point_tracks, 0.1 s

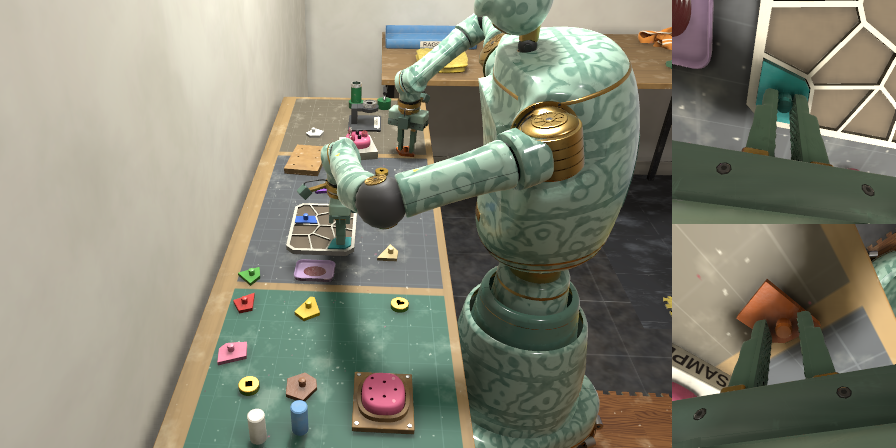R 214 -235 1862, 0 83 55, 89 25 -37, 25. L 12 31 1443, 0 84 55, 7 -55 83, 13. Camera 847, -1 -84 -55
0: (407.8, 109.2, 1.795)
1: (398.4, 144.6, 1.870)
2: (412.1, 147.5, 1.853)
10: (340.0, 192.2, 1.377)
11: (340.4, 232.2, 1.457)
12: (339.5, 240.0, 1.430)

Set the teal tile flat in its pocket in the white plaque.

0: (407.9, 109.3, 1.794)
1: (402.3, 145.5, 1.864)
2: (408.4, 146.8, 1.857)
10: (339.9, 192.3, 1.377)
11: (340.4, 230.8, 1.462)
12: (339.3, 241.5, 1.425)
